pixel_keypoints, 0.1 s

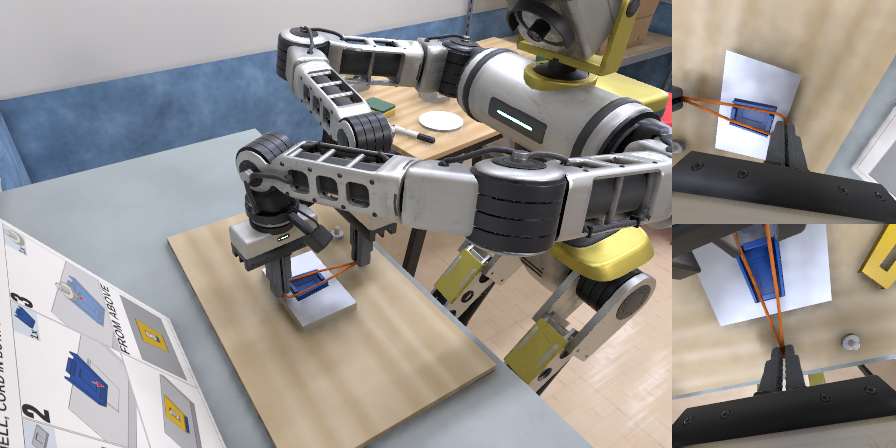R 40 50 791, 0 80 60, -51 -51 69, 6. L -82 91 731, 0 80 60, -82 35 -46, 2. Base. Camera 555, -1 -80 -60

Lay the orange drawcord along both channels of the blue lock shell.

R526460510529561507519545511 L438499507439599507449592505 B500500500
